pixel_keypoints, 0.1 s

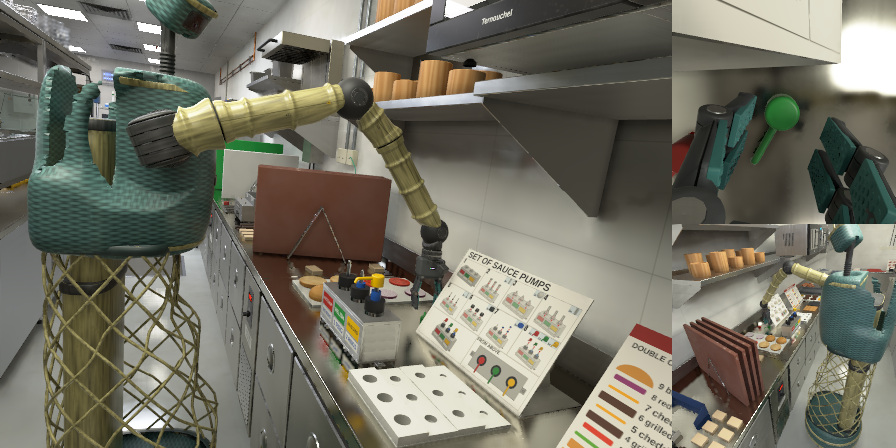R 286 253 1382, -10 99 6, -99 -10 -6, 57. Base. Camera 544, 11 -98 -19

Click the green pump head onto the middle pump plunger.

R593572504600628504576626503 B500500500
